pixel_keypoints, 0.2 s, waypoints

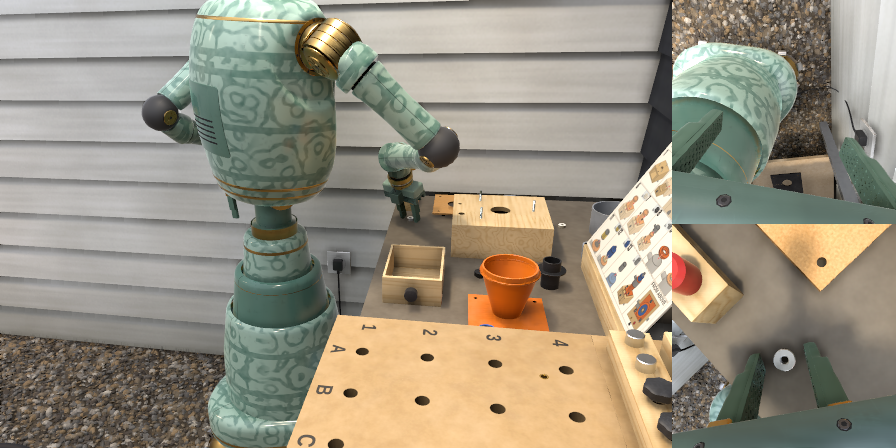R 215 -24 1726, 26 75 61, 73 25 -63, 38. L -273 -51 1854, 14 93 34, 55 -36 76, 110. Base. Camera 1395, -4 -92 -39

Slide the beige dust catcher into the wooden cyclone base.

R564437500569484494576488507 B500500500
